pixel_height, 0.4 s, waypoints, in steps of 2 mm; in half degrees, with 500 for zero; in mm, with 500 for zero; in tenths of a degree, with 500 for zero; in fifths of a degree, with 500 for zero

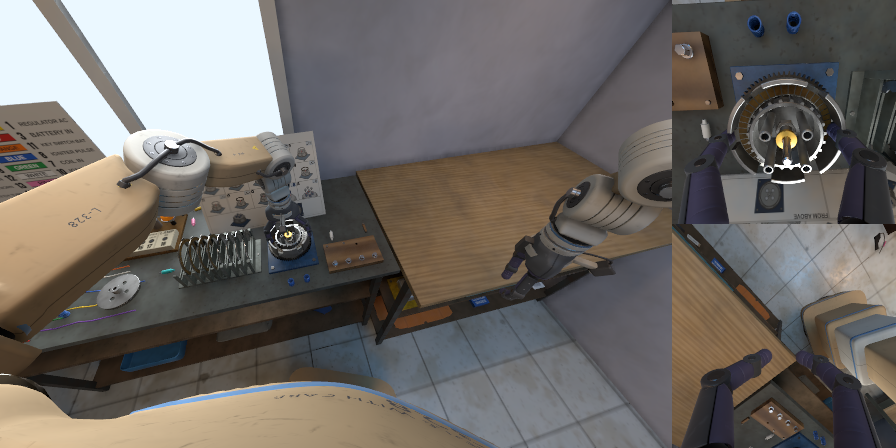R 366 449 217, 0 100 0, -51 0 -86, 27, tips 0 -22 146, 0 22 146. L -149 566 433, 1 100 0, -97 1 -23, 105, tips 0 59 148, 0 -62 148. Base. Head 8 49. Camera 1441, 0 76 65, 100 0 0

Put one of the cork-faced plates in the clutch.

R506282496500500500501t500501500i500500500 L288236435500500500483t500495500i500514501 B500500500 E499500
